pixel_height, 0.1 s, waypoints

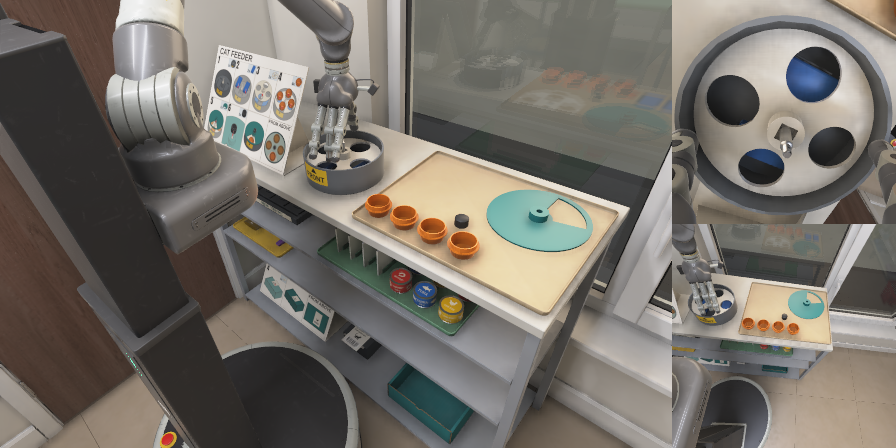R -33 539 1027, -1 100 -3, -37 -3 -93, 152, tips 0 -91 177, 30 122 159, 0 89 178, -30 120 160. Base. Camera 649, -6 63 78, 100 9 0

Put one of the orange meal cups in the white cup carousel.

R341136112t500502499i500503498m500496500r500504496 B500500500
